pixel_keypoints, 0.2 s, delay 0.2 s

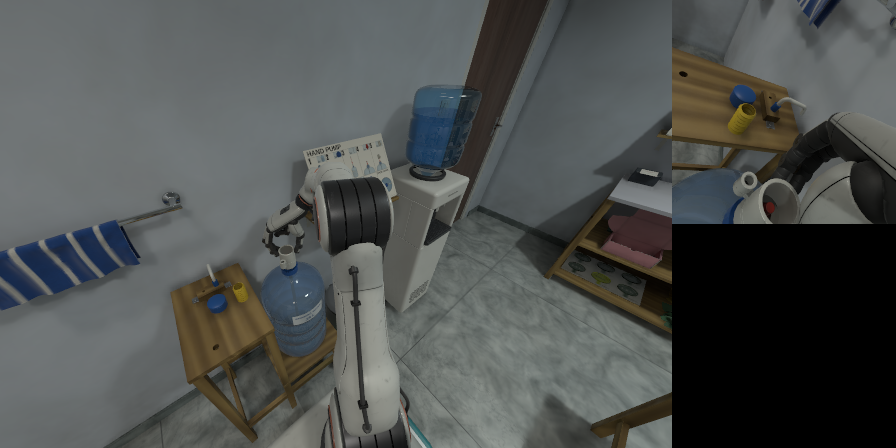R -182 95 832, 0 80 60, -100 5 -7, 49, tips 22 32 176, 33 103 178, 8 102 176, -14 57 90, -30 57 80. Base. Camera 698, 0 -80 -60

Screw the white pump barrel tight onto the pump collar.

R446499501456539493443535508t502537489i498479495m500484495r500501494l500502495 B500500500
